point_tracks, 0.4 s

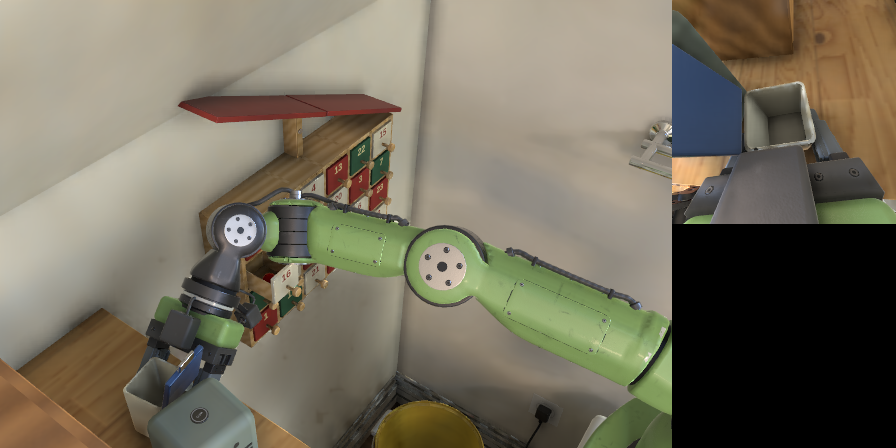R -197 215 799, -35 93 -11, -89 -30 36, 60. Camera 1846, 0 -77 -64
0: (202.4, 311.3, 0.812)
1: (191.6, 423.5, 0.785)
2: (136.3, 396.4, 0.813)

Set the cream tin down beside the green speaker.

0: (203.5, 310.6, 0.812)
1: (199.2, 425.9, 0.782)
2: (131.3, 392.7, 0.817)
